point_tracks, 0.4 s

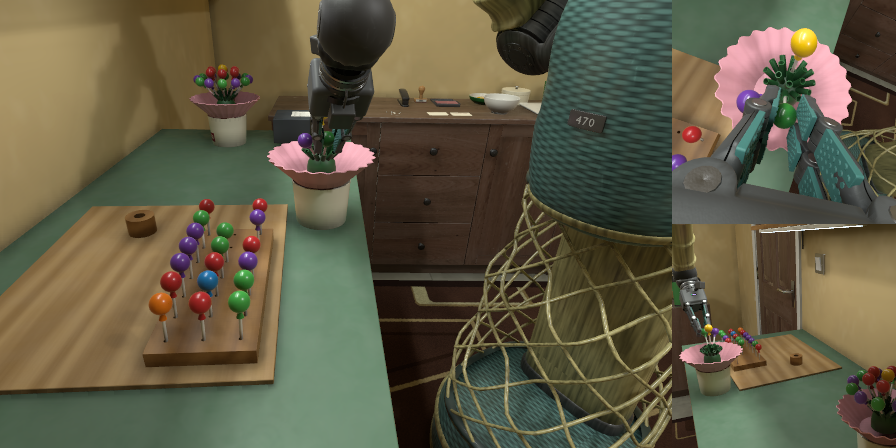R -12 -144 682, -15 33 93, 99 -3 17, 19. Camera 380, 2 -89 -46
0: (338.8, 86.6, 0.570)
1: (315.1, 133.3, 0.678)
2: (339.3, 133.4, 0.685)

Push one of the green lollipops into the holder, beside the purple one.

0: (331.7, 86.9, 0.568)
1: (314.4, 133.1, 0.680)
2: (334.2, 133.7, 0.683)
